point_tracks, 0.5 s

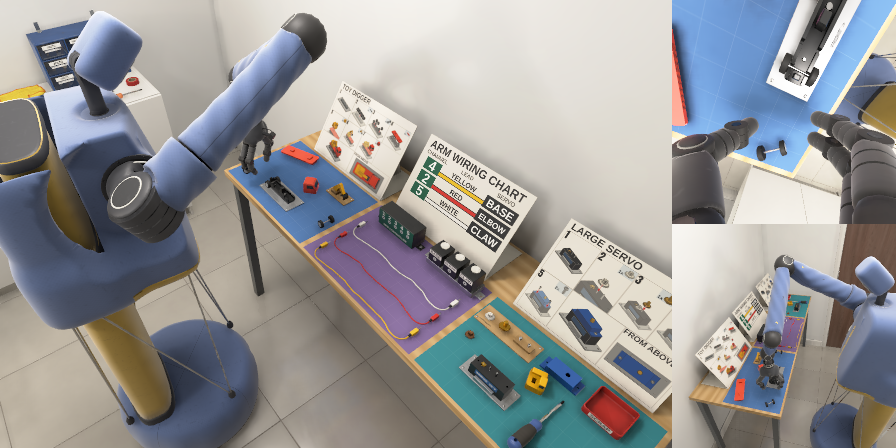R -293 -232 1814, -1 74 67, -52 57 -64, 67, tips 0 -45 176, 15 44 178, -15 44 178. Base. Camera 1154, 0 -72 -69
0: (254.7, 134.7, 1.734)
1: (265.0, 156.5, 1.842)
2: (250.8, 167.6, 1.787)
3: (0.000, -0.045, 0.176)
4: (0.015, 0.044, 0.178)
5: (-0.015, 0.044, 0.178)
base: (0.000, 0.000, 0.000)

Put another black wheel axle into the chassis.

0: (243.2, 128.2, 1.773)
1: (251.3, 149.2, 1.884)
2: (242.6, 161.4, 1.822)
3: (0.000, -0.046, 0.176)
